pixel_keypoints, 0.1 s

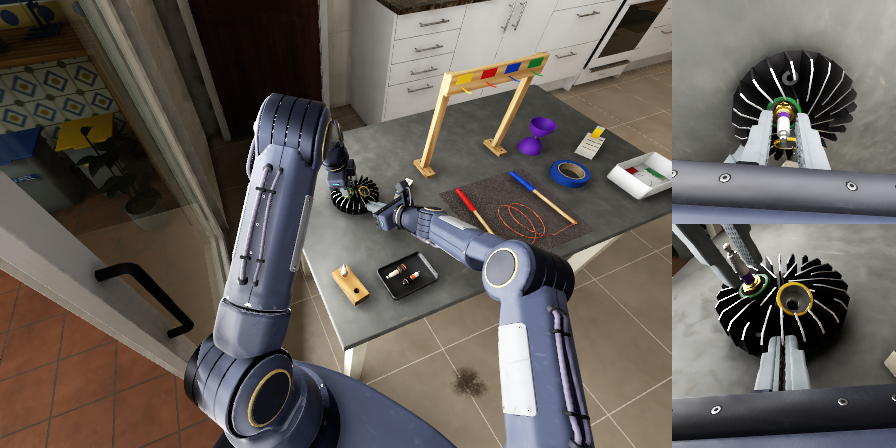R 108 -53 937, -56 -24 80, 77 -50 39, 3. L 29 -107 926, 24 44 87, 6 -90 43, 21. Camera 1531, -1 -62 -78

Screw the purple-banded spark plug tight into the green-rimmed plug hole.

R563485500533474502536470498 L499408499506438501513452498
